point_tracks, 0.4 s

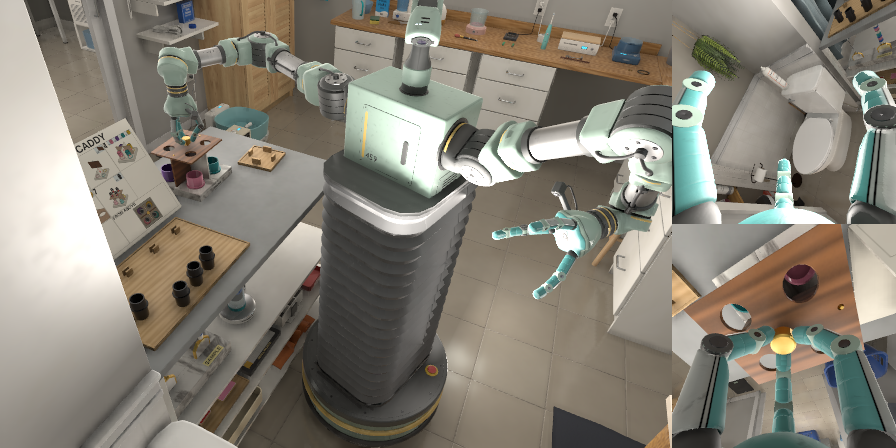R -476 -272 1476, -6 77 64, -98 9 -19, 22, tips 0 -20 146, 16 9 146, -16 9 147. L 355 52 880, -94 32 -14, -26 -37 89, 142, tips 0 82 147, 71 -41 147, -71 -41 147. Base. Camera 897, 5 -78 -63
0: (178.6, 101.7, 1.399)
1: (191.4, 136.8, 1.479)
2: (177.8, 137.5, 1.472)
3: (0.000, -0.020, 0.146)
4: (0.016, 0.009, 0.146)
5: (-0.016, 0.009, 0.147)
10: (577.8, 229.9, 0.897)
11: (498.3, 234.0, 0.953)
12: (551.8, 270.3, 0.808)
13: (0.000, 0.082, 0.147)
14: (0.071, -0.041, 0.147)
15: (-0.071, -0.041, 0.147)
base: (0.000, 0.000, 0.000)

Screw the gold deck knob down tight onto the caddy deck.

0: (178.8, 101.8, 1.400)
1: (188.8, 137.2, 1.477)
2: (180.2, 137.4, 1.473)
3: (0.000, -0.010, 0.142)
4: (0.007, 0.003, 0.141)
5: (-0.008, 0.001, 0.141)
10: (577.7, 229.8, 0.897)
11: (498.2, 233.9, 0.953)
12: (551.8, 270.1, 0.808)
base: (0.000, 0.000, -0.001)
